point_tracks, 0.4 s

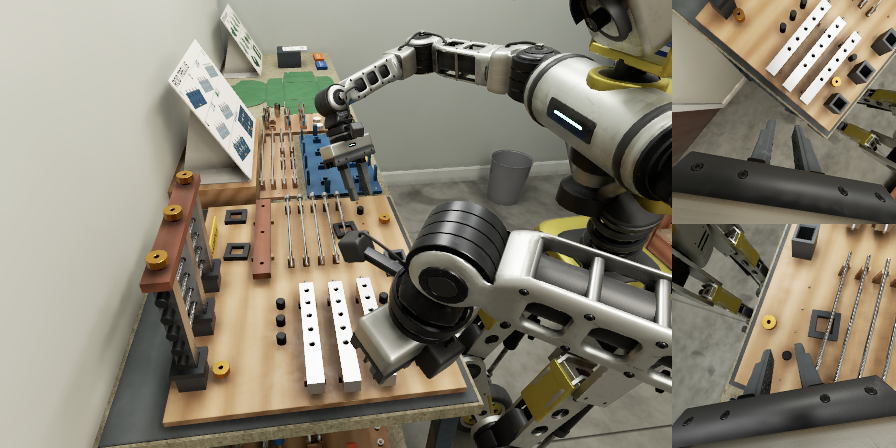R 55 -70 973, 30 94 16, -80 34 -49, 30. L 62 153 478, -13 63 76, 83 -35 43, 24. Base. Camera 1419, -1 -82 -57
0: (343.5, 139.7, 0.953)
1: (368.1, 188.4, 0.985)
2: (350.9, 195.3, 0.961)
10: (422.0, 310.3, 0.386)
11: (406.3, 352.8, 0.488)
12: (375.3, 372.7, 0.468)
base: (0.000, 0.000, 0.000)

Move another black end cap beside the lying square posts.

0: (343.4, 151.4, 0.968)
1: (368.1, 198.8, 1.000)
2: (351.1, 206.0, 0.975)
10: (421.7, 310.2, 0.386)
11: (406.2, 352.7, 0.488)
12: (375.1, 372.5, 0.469)
